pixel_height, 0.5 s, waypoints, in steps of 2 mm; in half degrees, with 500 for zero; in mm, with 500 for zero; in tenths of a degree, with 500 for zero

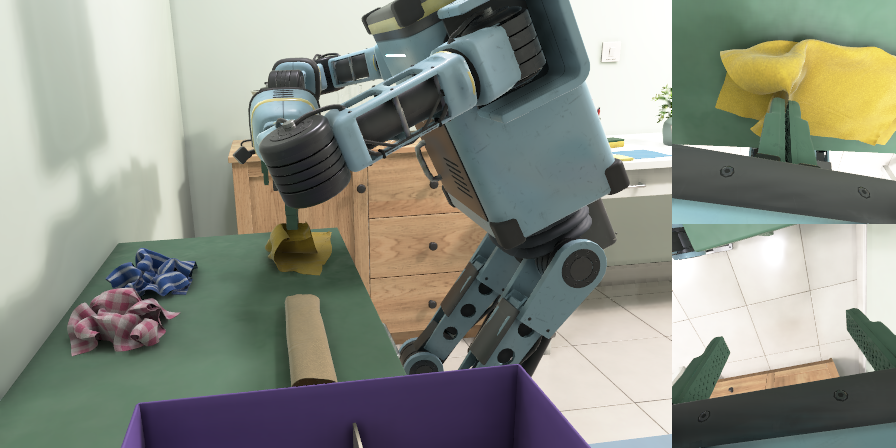R -111 272 1321, 1 100 0, -99 1 -12, 110. L -92 298 1040, 0 100 0, 5 0 100, 2. Base. Camera 1153, -1 28 96, 100 4 0

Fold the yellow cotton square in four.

R292177441 L299256400500500500499 B500500500
